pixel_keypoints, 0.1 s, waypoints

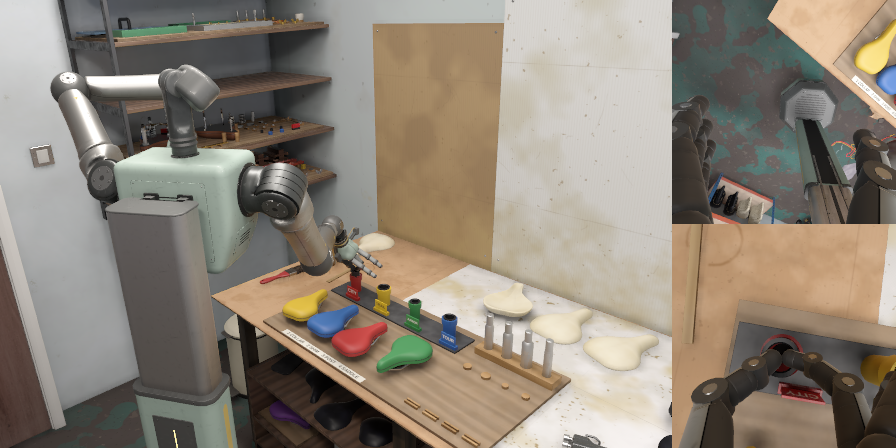R 73 164 2166, 36 67 65, 81 12 -57, 0, tips 0 -11 143, 23 101 131, 0 6 143, -23 99 133. L -491 -155 1898, 5 93 36, 95 6 -29, 126, tips 0 76 145, 23 -74 147, 0 -74 147, -23 -74 147. Base. Camera 1059, -5 -93 -36

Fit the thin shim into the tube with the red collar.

R507540502514568505522571500t500493503i500502499m500512505r500504497 L346375500370430500332427500 B500500500
